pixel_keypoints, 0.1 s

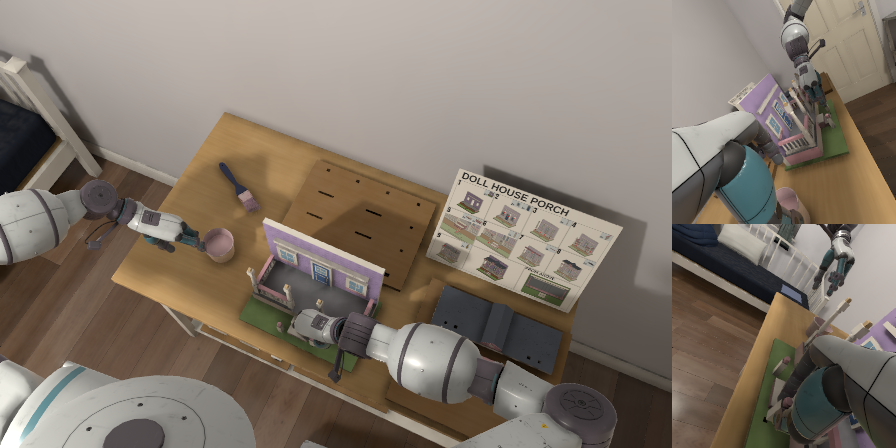R -60 295 1380, -3 43 90, -82 -52 22, 0, tips 21 44 153, 24 71 155, 9 56 78. L -391 61 1388, 26 45 85, -96 3 27, 46, tips 21 -12 153, 21 -103 154, 9 -54 93. Base. Camera 1441, 0 -45 -89

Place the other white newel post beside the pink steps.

R476650500479672500473665500t503515495i502485495m500499501 L325503500337534501362533500i500500500m500500499 B500500500
